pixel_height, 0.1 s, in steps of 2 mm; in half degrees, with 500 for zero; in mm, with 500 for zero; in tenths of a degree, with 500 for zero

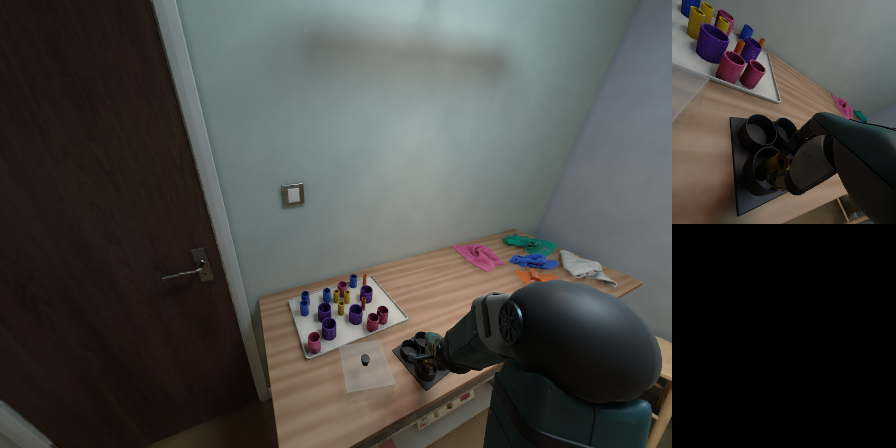R 287 691 438, 1 100 1, 28 -1 96, 11, tips 15 28 124, 15 64 125, 7 44 65. Base. Camera 1530, 0 44 90, 100 0 0

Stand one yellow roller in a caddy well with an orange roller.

R427360420500500500489t500503499i500497499m500500500 B500500500
